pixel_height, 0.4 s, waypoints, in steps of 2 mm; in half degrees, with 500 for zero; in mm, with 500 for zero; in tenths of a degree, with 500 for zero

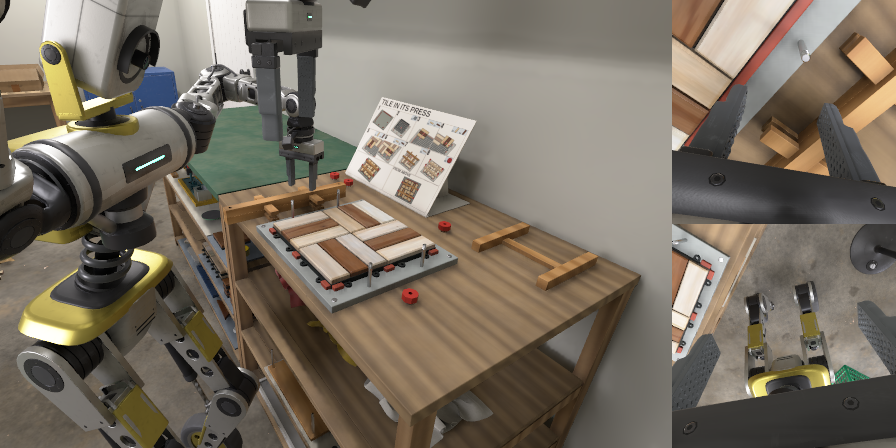R -51 106 477, 0 100 0, -24 0 -97, 110. L -85 398 994, 0 100 -1, -86 0 51, 57. Base. Camera 1364, 1 46 89, 100 -2 0

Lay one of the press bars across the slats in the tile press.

R291116629 L291177473500551499500 B500500500
